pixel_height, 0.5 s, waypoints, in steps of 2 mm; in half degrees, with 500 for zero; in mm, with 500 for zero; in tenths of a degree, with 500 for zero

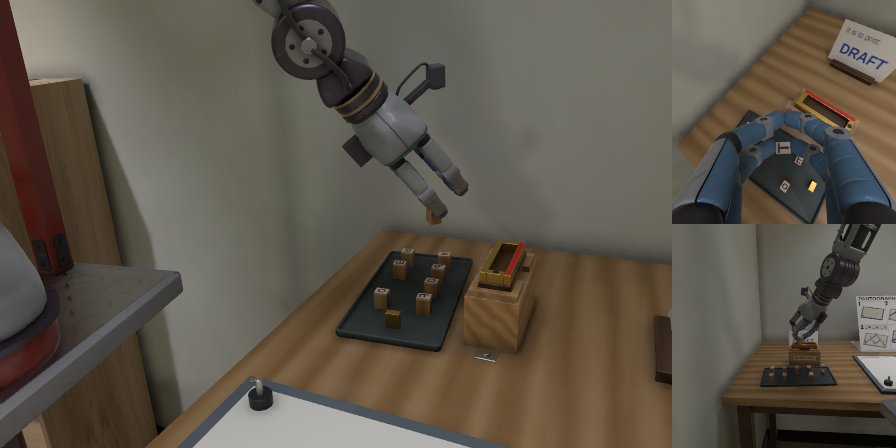R 121 214 658, 60 78 18, 20 6 -98, 0, tips 18 -6 146, 18 7 146, -18 14 146, -18 -17 146. Base. Camera 1148, -2 35 94, 100 6 0

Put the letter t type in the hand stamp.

R460195467502560499500t500503499i500496498m500495498r500505498 B500500500
